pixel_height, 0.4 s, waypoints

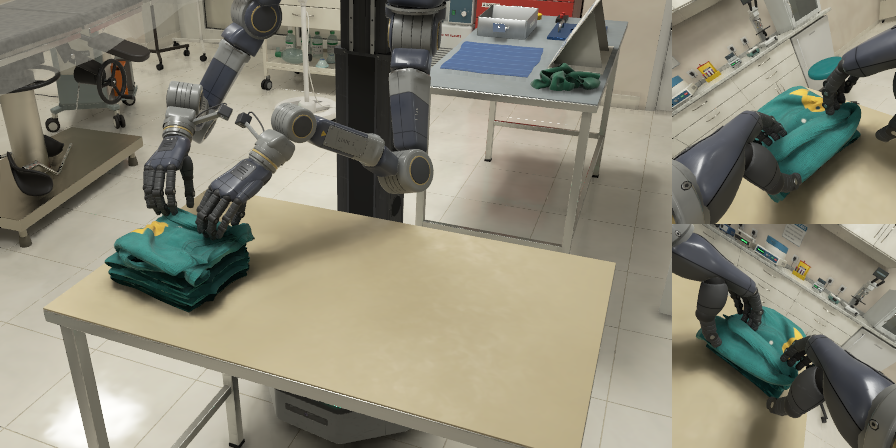R -317 639 1294, 11 95 -30, -29 -26 -92, 60, tips 15 9 125, 21 84 125, 4 84 126, -13 84 122, -28 87 110. L -227 642 1215, -28 96 -1, 64 19 74, 62, tips 15 -9 124, 21 -87 126, 4 -86 126, -12 -85 122, -28 -87 109. Base. Camera 729, -1 47 88, 100 1 0

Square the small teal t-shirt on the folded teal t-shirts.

R180204090500500500501t500500500i500499500m500500500r500500500l500500500 L220222088499500501485t501485499i500507500m500506500r500506500l500506500 B500500500
